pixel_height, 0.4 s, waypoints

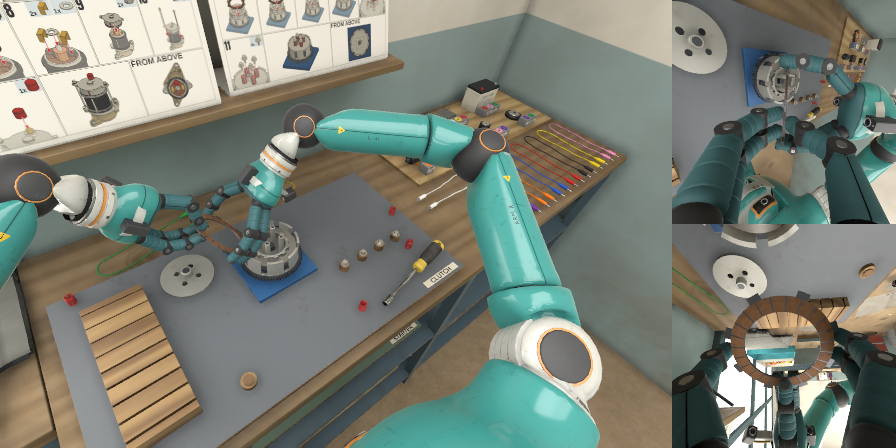R -153 494 425, -56 71 -43, 60 -1 -80, 108, tips 0 -65 145, 12 60 147, -12 60 147. L -188 458 400, 55 71 43, 56 -70 44, 0, tips 0 8 145, 12 -7 146, -12 -8 147. Base. Camera 692, 7 73 68, 100 -9 0

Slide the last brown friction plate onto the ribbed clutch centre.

R223232198500500500499t500498500i500502500m500494500 L195228235t500492497i500506497m500505498
